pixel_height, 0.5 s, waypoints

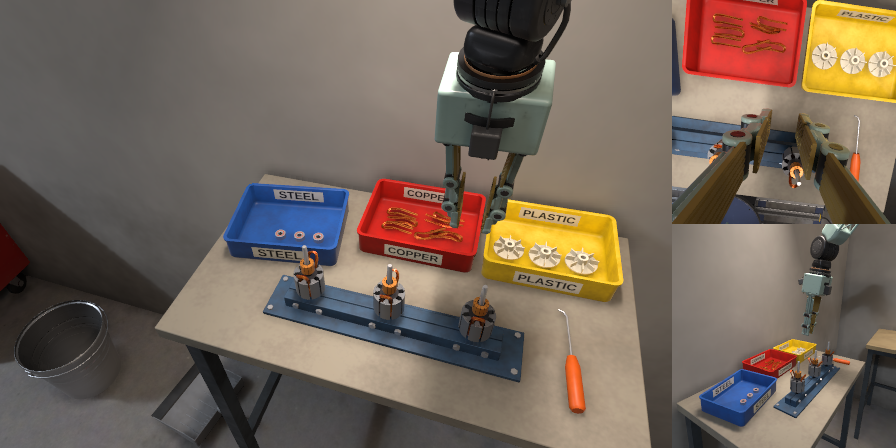R 174 494 521, 5 99 13, 95 0 -33, 34. Base. Camera 701, -4 69 72, 100 6 0

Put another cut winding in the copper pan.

R483286181488501505500 B500500500
